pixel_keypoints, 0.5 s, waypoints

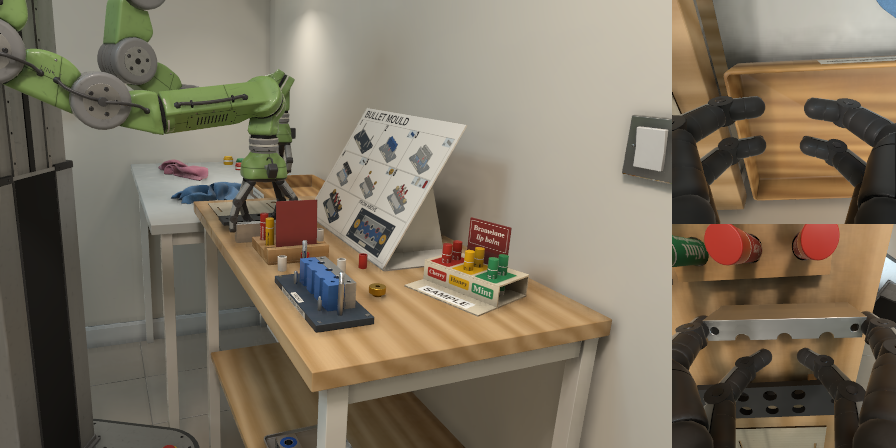R -154 -5 1177, -4 96 26, -93 6 -35, 119, tips 18 -67 147, 18 68 148, -18 20 150, -18 -20 150. L -170 -149 1642, -4 96 26, -31 -26 91, 28, tips 18 22 130, 18 -22 130, -18 -23 130, -18 22 131. Base. Camera 346, 4 -96 -26

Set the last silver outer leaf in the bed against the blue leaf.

R427413500454494498398499502t500535501i500449499m500499498r500501498 L442363500437417526448431472t500546517i500449517m500450517r500551516 B500500500
